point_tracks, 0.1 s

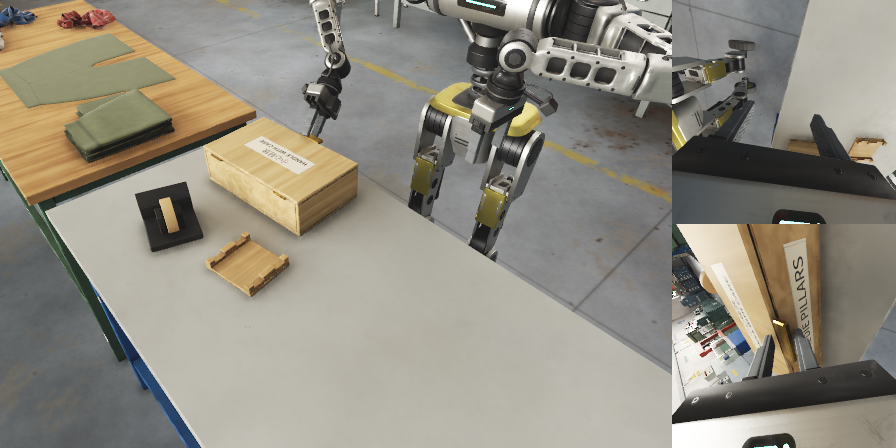R -69 -238 1301, -35 93 -10, 44 26 86, 28. L 303 -153 993, -5 70 71, -75 44 -49, 79. Base. Camera 780, 0 -76 -66
0: (325.2, 93.1, 1.314)
1: (304.9, 129.9, 1.281)
2: (313.5, 137.4, 1.322)
10: (501.5, 95.3, 0.908)
11: (469.1, 156.8, 0.969)
12: (498.3, 139.3, 1.018)
base: (0.000, 0.000, 0.000)

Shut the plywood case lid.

0: (325.5, 94.7, 1.317)
1: (305.0, 131.3, 1.283)
2: (313.5, 138.8, 1.325)
10: (501.4, 95.1, 0.909)
11: (469.0, 156.6, 0.969)
12: (498.2, 139.1, 1.018)
